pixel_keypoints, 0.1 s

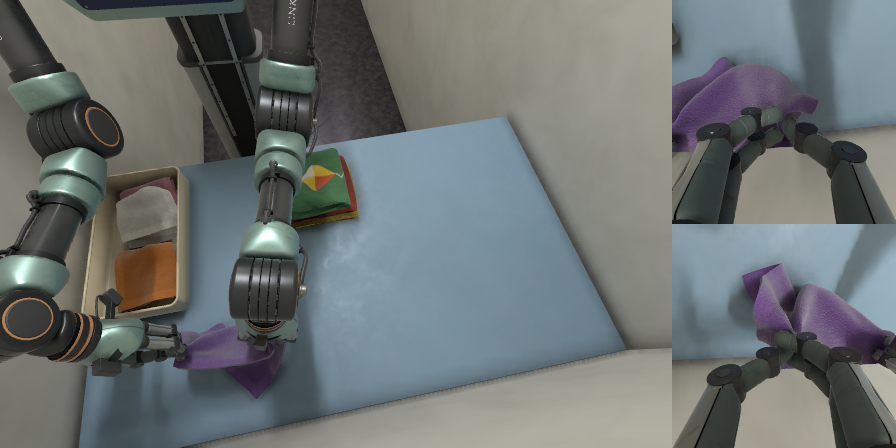R -281 220 545, 37 44 82, 85 -52 -9, 0, tips 0 0 143, 12 0 143, -12 8 147. L -119 197 555, -17 53 83, 98 19 8, 0, tips 0 6 145, 12 -9 146, -12 -7 148. Base. Camera 760, 0 -40 -92

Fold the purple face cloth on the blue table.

R265673482327695485340683484t500524483i500487492m500475487 L430637480435668482424666482t500471481i500521489m500526486 B500500500
